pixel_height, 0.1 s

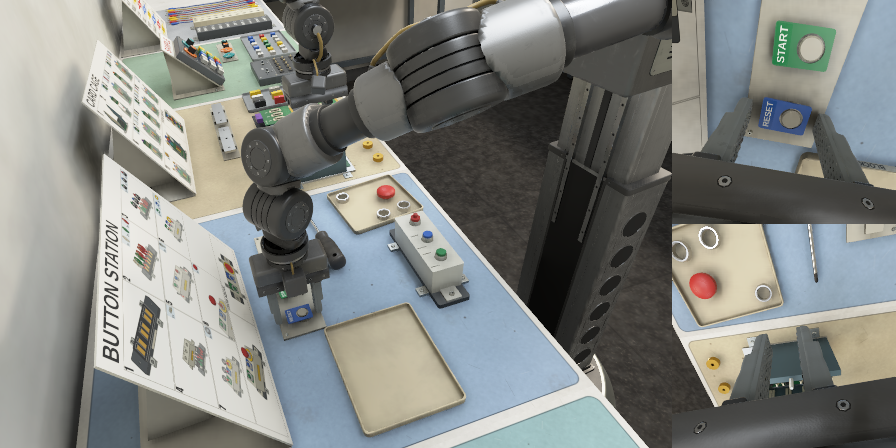R -66 446 849, 0 100 1, -93 0 -37, 24. L -109 593 525, 0 100 0, 95 0 30, 57. Base. Camera 617, -5 62 78, 100 8 0

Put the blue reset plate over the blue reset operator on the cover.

R319132172500500500500 L297309024500500500480 B500500500
